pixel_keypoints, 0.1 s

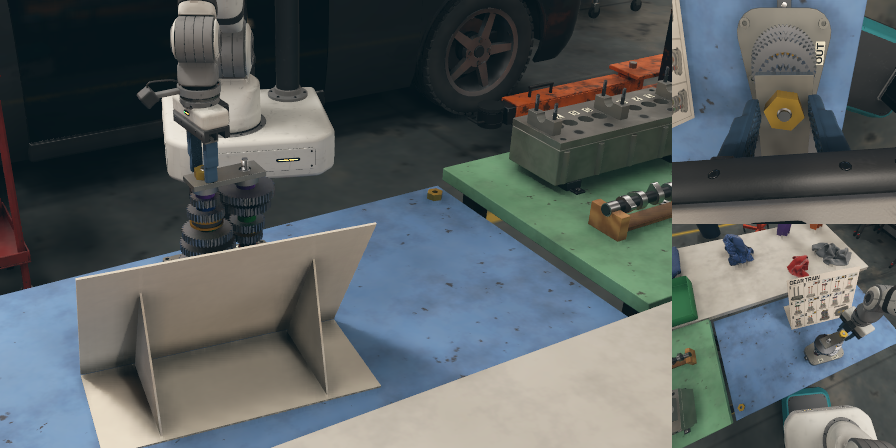R -221 -91 1558, -2 88 48, -57 -41 72, 42. Base. Camera 902, 2 -88 -48

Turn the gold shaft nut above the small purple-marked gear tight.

R364317500380425503355409497
